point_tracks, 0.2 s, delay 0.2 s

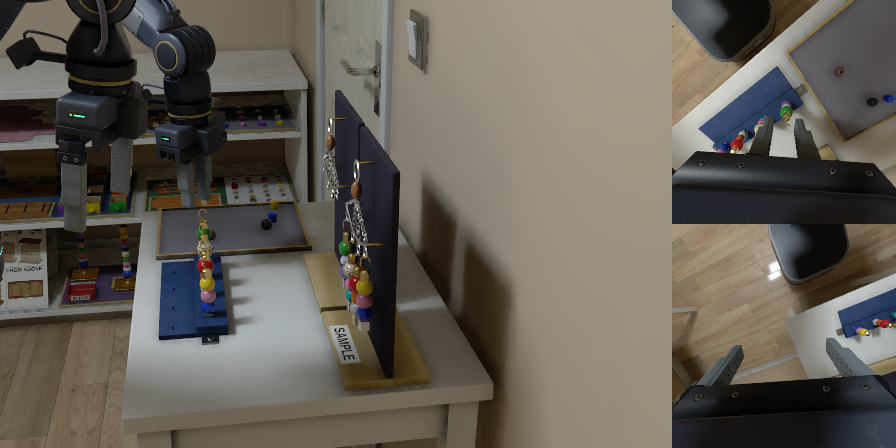R -253 -26 914, -12 92 38, 14 -36 92, 110. L -216 -44 1325, 1 92 39, 53 -33 78, 27. Base. Camera 594, 0 -92 -38
0: (100.0, 88.4, 0.869)
1: (72.1, 220.1, 0.854)
2: (121.0, 179.3, 0.974)
10: (189.4, 119.5, 1.279)
11: (205.1, 190.1, 1.344)
12: (185.3, 199.5, 1.307)
base: (0.000, 0.000, 0.000)

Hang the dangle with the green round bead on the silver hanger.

0: (99.4, 88.3, 0.869)
1: (71.6, 220.0, 0.854)
2: (120.5, 179.3, 0.974)
10: (165.2, 124.5, 1.276)
11: (193.4, 190.1, 1.347)
12: (190.8, 201.7, 1.304)
base: (0.000, 0.000, -0.001)
